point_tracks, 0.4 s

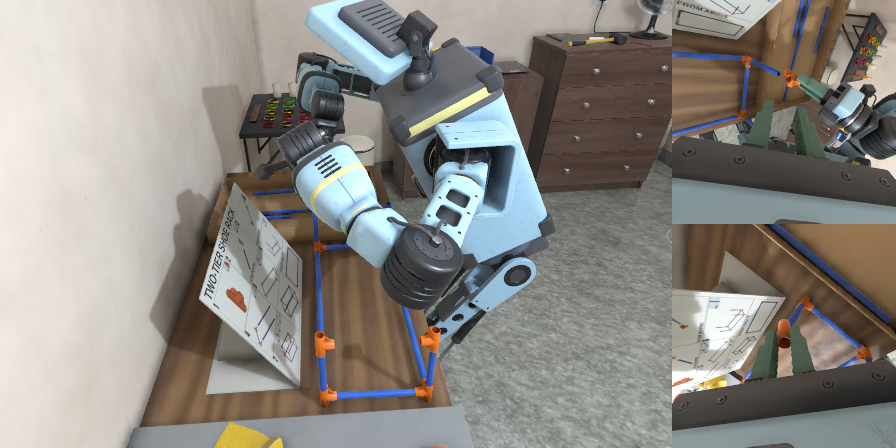R -61 -108 1166, -19 93 31, 63 -13 77, 15. L -62 -98 978, -1 20 98, -5 -98 20, 26. Base. Camera 770, -3 -83 -55
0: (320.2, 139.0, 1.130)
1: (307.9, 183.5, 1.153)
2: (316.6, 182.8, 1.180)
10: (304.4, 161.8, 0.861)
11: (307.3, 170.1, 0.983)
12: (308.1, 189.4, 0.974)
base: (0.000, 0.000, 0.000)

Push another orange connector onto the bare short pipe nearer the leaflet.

0: (324.2, 142.4, 1.121)
1: (313.6, 187.0, 1.150)
2: (318.6, 186.5, 1.166)
10: (304.5, 161.9, 0.861)
11: (307.3, 170.2, 0.983)
12: (308.1, 189.5, 0.974)
